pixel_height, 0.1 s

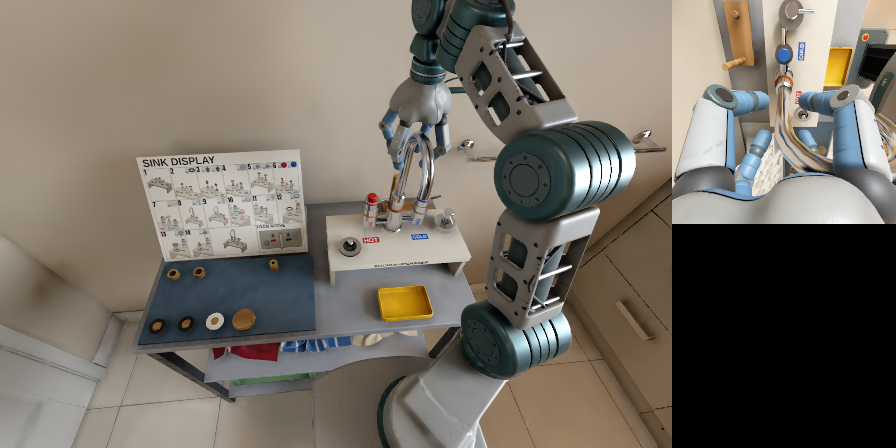R 155 375 509, 0 100 0, -64 0 -77, 55, tips 0 -37 157, 37 0 157, 0 37 157, -37 0 157. Base. Head -5 50. Camera 724, 0 77 64, 100 0 0

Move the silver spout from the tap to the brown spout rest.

R408153349500500500491t500505500i495500500m500495500r505500500 B500500500
